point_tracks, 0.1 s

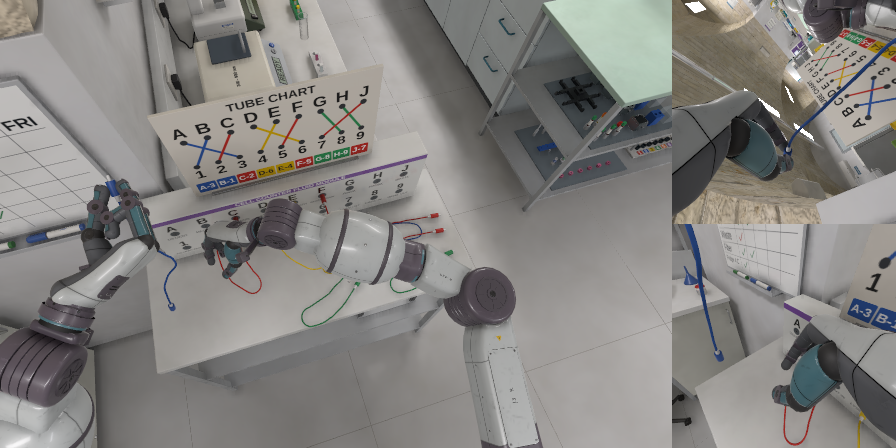R -284 101 966, -32 72 61, -76 -58 28, 17, tips 21 32 153, 23 84 155, 9 55 92. L -338 -45 602, -29 -92 26, -96 28 -8, 0, tips 21 -43 153, 24 -72 156, 9 -55 80. Base. Camera 2002, 0 -44 -90
0: (226.1, 229.5, 0.893)
1: (223.6, 269.1, 0.961)
2: (213.3, 259.8, 0.972)
3: (0.021, 0.032, 0.153)
4: (0.023, 0.084, 0.155)
5: (0.009, 0.055, 0.092)
10: (124.2, 268.2, 0.571)
11: (106.1, 194.9, 0.602)
12: (119.3, 191.3, 0.603)
13: (0.021, -0.043, 0.153)
14: (0.024, -0.072, 0.156)
15: (0.009, -0.055, 0.080)
base: (0.000, 0.000, 0.000)

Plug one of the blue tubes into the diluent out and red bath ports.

0: (226.1, 229.5, 0.893)
1: (223.6, 269.1, 0.961)
2: (213.4, 259.9, 0.972)
4: (0.022, 0.084, 0.155)
10: (123.3, 267.7, 0.572)
11: (105.2, 194.5, 0.602)
12: (118.4, 190.9, 0.604)
13: (0.022, -0.050, 0.151)
14: (0.025, -0.065, 0.154)
